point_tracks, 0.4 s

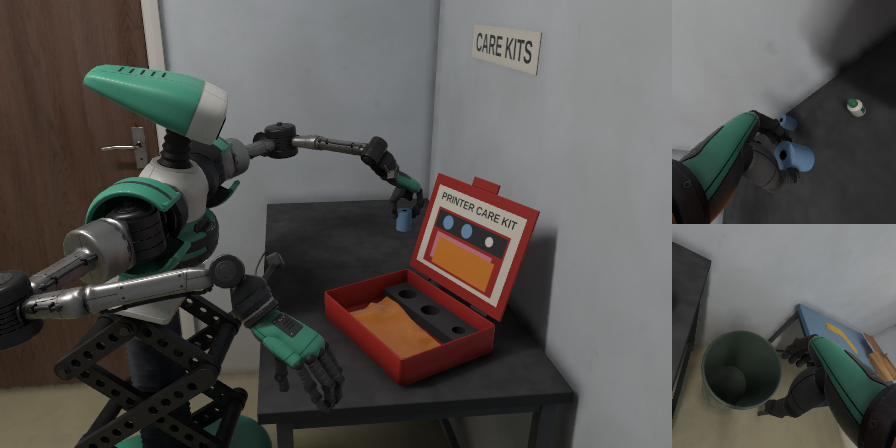R -42 254 864, 9 94 34, 90 7 -42, 70, tips 15 4 125, 21 89 125, 4 90 126, -12 90 122, -28 92 108. L 201 -31 1609, -3 85 52, -97 11 -23, 35, tips 15 -16 124, 24 -66 125, 6 -65 125, -10 -42 57, -22 -41 52. Base. Camera 716, 0 -93 -37
0: (299.0, 319.7, 0.823)
1: (282.1, 382.7, 0.882)
2: (333.8, 394.1, 0.845)
3: (0.015, 0.004, 0.125)
4: (0.021, 0.089, 0.125)
5: (0.004, 0.090, 0.126)
6: (-0.012, 0.090, 0.122)
7: (-0.028, 0.092, 0.108)
10: (409.2, 174.7, 1.546)
11: (396.0, 213.2, 1.602)
12: (414.1, 211.3, 1.615)
13: (0.015, -0.016, 0.124)
14: (0.024, -0.066, 0.125)
15: (0.006, -0.065, 0.125)
16: (-0.010, -0.042, 0.057)
17: (-0.022, -0.041, 0.052)
base: (0.000, 0.000, 0.000)

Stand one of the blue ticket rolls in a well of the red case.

0: (299.0, 320.0, 0.823)
1: (282.0, 383.0, 0.882)
2: (333.7, 394.3, 0.845)
10: (387.7, 185.2, 1.471)
11: (378.6, 224.3, 1.533)
12: (393.3, 224.4, 1.532)
13: (0.018, -0.046, 0.117)
14: (0.021, -0.051, 0.121)
15: (0.005, -0.050, 0.119)
16: (-0.011, -0.042, 0.056)
17: (-0.022, -0.041, 0.051)
